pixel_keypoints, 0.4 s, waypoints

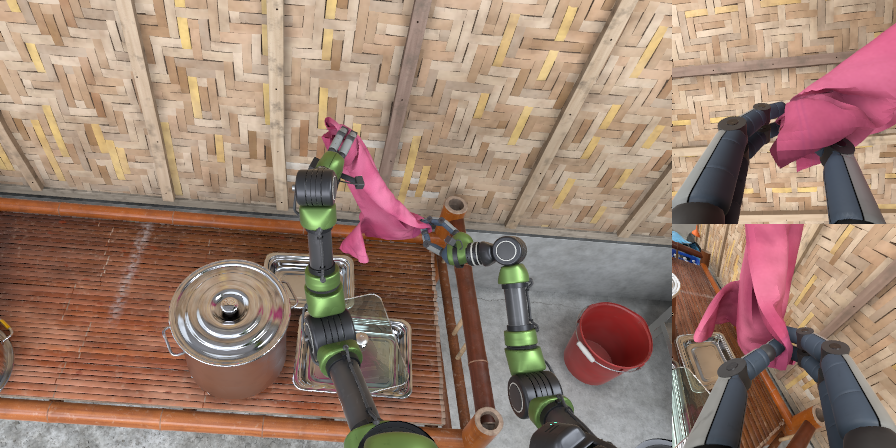R 239 5 1590, -66 -53 54, 57 -81 -10, 0, tips 0 -4 146, 12 4 146, -12 4 147. L 26 -202 1375, 37 -74 56, -23 51 83, 0, tips 0 7 145, 12 -5 147, -12 -4 147. Camera 1783, 7 -59 -80

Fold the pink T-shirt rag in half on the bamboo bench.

R635534485602501495607488490t500530480i500478487m500474485 L483436521498390526500381527t500470481i500525486m500523487
